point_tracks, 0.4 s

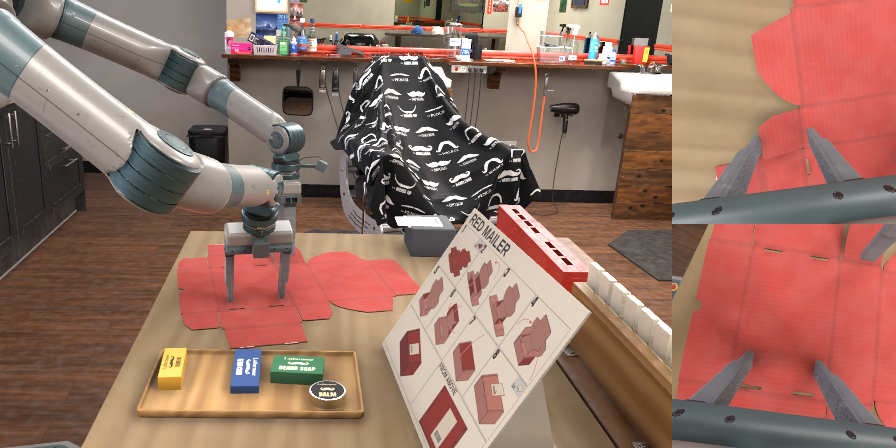R -167 144 1413, -10 83 55, 97 -5 25, 95. L -120 52 1640, -2 97 25, 25 24 -94, 72. Base. Camera 594, 3 -95 -31
0: (257.2, 245.1, 1.348)
1: (227.2, 293.8, 1.399)
2: (282.3, 289.9, 1.427)
10: (285.3, 195.8, 1.610)
11: (288.9, 249.7, 1.597)
12: (281.9, 239.2, 1.684)
base: (0.000, 0.000, 0.000)

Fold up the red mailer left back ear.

0: (256.6, 252.5, 1.353)
1: (226.4, 300.7, 1.404)
2: (281.7, 296.8, 1.433)
10: (290.3, 186.1, 1.546)
11: (294.1, 242.0, 1.532)
12: (286.8, 232.2, 1.616)
